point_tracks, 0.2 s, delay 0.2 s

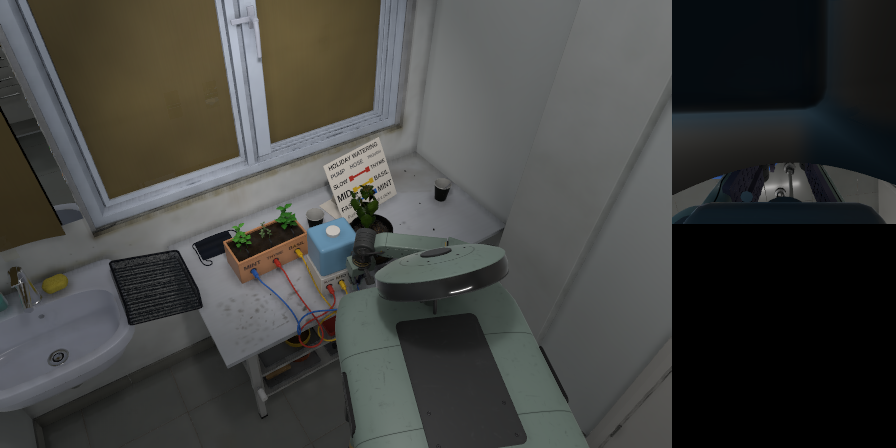R 71 199 1728, -8 58 81, 92 -28 28, 14. Base. Camera 1404, 0 -72 -70
0: (359.6, 262.7, 1.630)
1: (351.0, 282.0, 1.723)
2: (360.0, 279.0, 1.732)
base: (0.000, 0.000, 0.000)

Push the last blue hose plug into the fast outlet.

0: (358.3, 261.4, 1.638)
1: (351.3, 279.5, 1.733)
2: (356.6, 277.7, 1.739)
